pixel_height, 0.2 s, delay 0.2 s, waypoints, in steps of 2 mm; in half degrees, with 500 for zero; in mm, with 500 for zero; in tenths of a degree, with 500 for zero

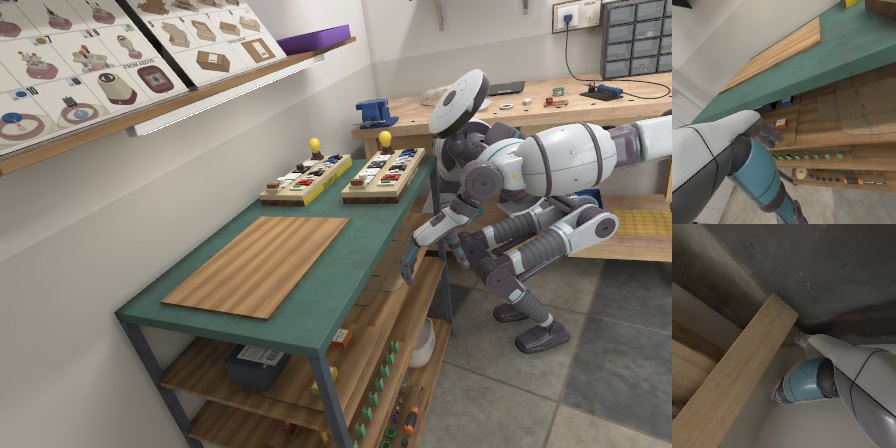R -29 1241 2057, 18 -59 79, 13 81 57, 105, tips 30 58 150, 38 177 119, 15 188 126. L 130 604 875, -1 100 -1, 100 1 9, 119, tips 22 14 152, 30 -130 154, 6 -130 154. Base. Camera 1385, -9 44 89, 98 20 0

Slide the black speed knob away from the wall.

R374255071499493500503t500500500i500500500m486504497 L435268391500500500500 B499500500
